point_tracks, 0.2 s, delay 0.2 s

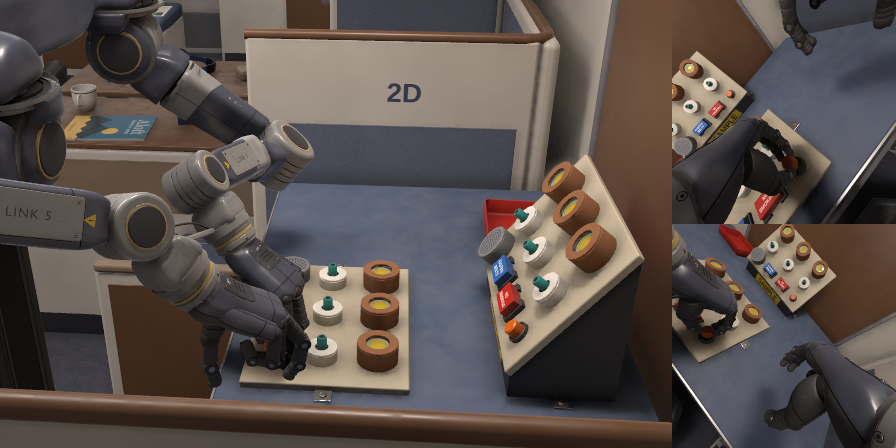R -96 166 923, -1 89 46, 96 -12 25, 68, tips 15 5 124, 24 88 126, 6 88 126, -10 40 66, -22 39 59. L -88 157 1115, 0 89 46, -91 -19 36, 14, tips 15 -31 124, 24 -60 125, 6 -61 125, -10 -43 56, -22 -42 51. Base. Camera 699, 0 -89 -46
0: (245.9, 278.6, 0.868)
1: (212.0, 375.8, 0.912)
2: (288.5, 363.0, 0.933)
3: (0.015, 0.005, 0.124)
4: (0.024, 0.088, 0.126)
5: (0.006, 0.088, 0.126)
6: (-0.010, 0.040, 0.066)
7: (-0.022, 0.039, 0.059)
10: (267.6, 261.4, 1.060)
11: (259.9, 334.4, 1.121)
12: (281.8, 340.3, 1.109)
13: (0.015, -0.031, 0.124)
14: (0.024, -0.060, 0.125)
15: (0.006, -0.061, 0.125)
16: (-0.010, -0.043, 0.056)
17: (-0.022, -0.042, 0.051)
base: (0.000, 0.000, 0.000)

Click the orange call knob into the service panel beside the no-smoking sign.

0: (245.9, 278.4, 0.868)
1: (211.9, 375.7, 0.912)
2: (288.5, 362.9, 0.933)
4: (0.023, 0.088, 0.125)
5: (0.006, 0.089, 0.126)
7: (-0.021, 0.039, 0.060)
10: (266.7, 265.5, 1.062)
11: (263.4, 339.4, 1.121)
12: (276.4, 343.0, 1.113)
13: (0.018, -0.060, 0.113)
14: (0.021, -0.044, 0.119)
15: (0.006, -0.047, 0.119)
16: (-0.010, -0.043, 0.057)
17: (-0.022, -0.042, 0.052)
